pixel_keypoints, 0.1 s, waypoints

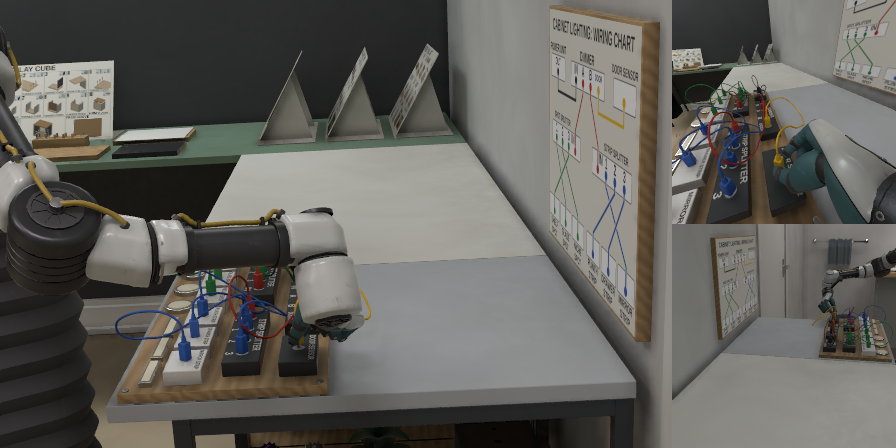R -49 152 1345, -45 62 64, 55 -38 75, 0, tips 16 37 124, 16 58 126, 7 45 63, -10 43 56, -22 41 51. Base. Camera 1363, -6 -97 -25

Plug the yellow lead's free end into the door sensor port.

R501593501458674500467664500t502526489i505473488m500500501r500499501l501499501 B500500500
